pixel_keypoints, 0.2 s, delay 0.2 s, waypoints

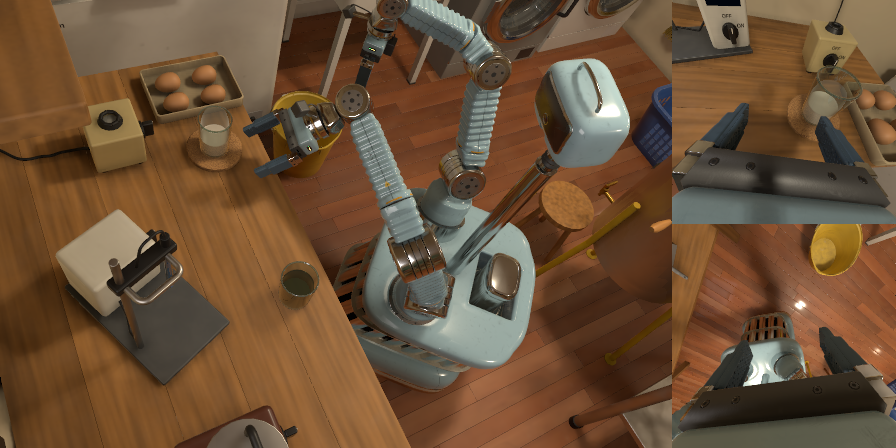R 80 -397 1436, -20 48 85, 32 -79 52, 94. L -164 -151 1154, -91 38 17, -29 -86 42, 94. Camera 1936, 20 -48 -85

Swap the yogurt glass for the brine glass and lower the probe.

R542214499523290499536247499 L485382490423393479444460483
